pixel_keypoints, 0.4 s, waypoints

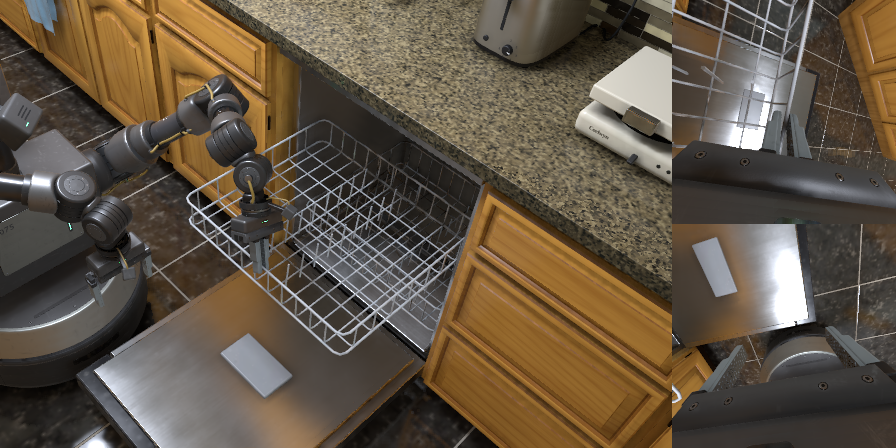R -460 133 1459, -8 68 73, -70 48 -52, 110. L -164 92 1471, 4 95 31, -65 26 -72, 10. Camera 1570, 8 -68 -73

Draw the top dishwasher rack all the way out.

R281536501 L417489499416570497422567493
